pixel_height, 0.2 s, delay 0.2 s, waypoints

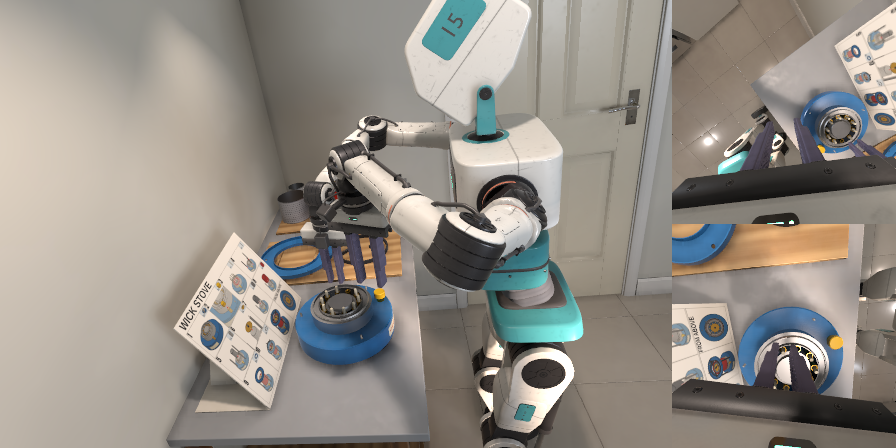R -124 688 1023, 0 100 0, 94 0 -34, 20. L -20 522 756, 1 100 1, -85 0 53, 37. Base. Camera 829, -8 45 89, 98 18 0

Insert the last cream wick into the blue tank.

R344250160500499499500 L370277306500499500500 B500500500
